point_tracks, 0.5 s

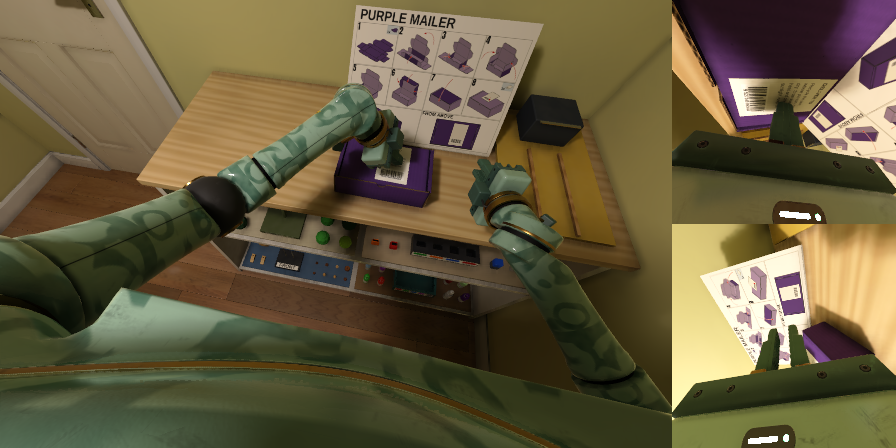R 306 -115 559, 9 -67 73, -8 73 68, 14. L 147 -155 640, 56 24 80, 21 -97 14, 0. Base. Camera 571, 0 -48 -88
0: (501.5, 203.7, 0.471)
1: (484.3, 161.0, 0.548)
2: (477.0, 175.1, 0.571)
10: (374.3, 133.5, 0.545)
11: (397.0, 154.7, 0.642)
12: (395.6, 162.5, 0.639)
base: (0.000, 0.000, 0.000)

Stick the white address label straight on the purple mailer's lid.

0: (514.0, 199.6, 0.470)
1: (495.1, 157.5, 0.546)
2: (487.4, 171.8, 0.570)
10: (373.9, 133.2, 0.533)
11: (397.1, 154.9, 0.630)
12: (395.6, 162.9, 0.627)
